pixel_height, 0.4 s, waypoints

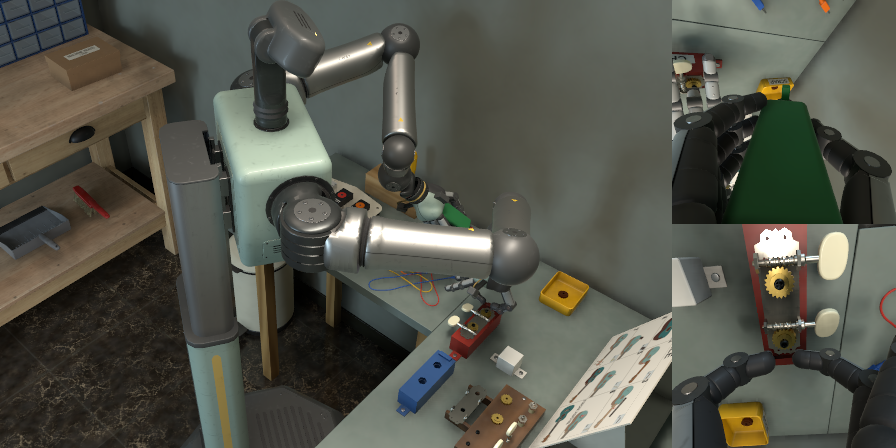R 393 1263 1152, 2 100 3, -75 0 66, 14, tips 0 -17 128, 23 100 131, 0 15 131, -23 101 131. L 321 1128 1295, 72 69 8, 30 -41 86, 36, tips 0 27 144, 23 -24 146, 0 -27 146, -23 -24 146. Base. Camera 1346, 1 66 75, 100 -2 0

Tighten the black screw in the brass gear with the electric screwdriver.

R482301123531500473490t500505501i500502498m500495500r500502498 L467228228481462520485t500470488i500516495m500520493r500516495 B501500500
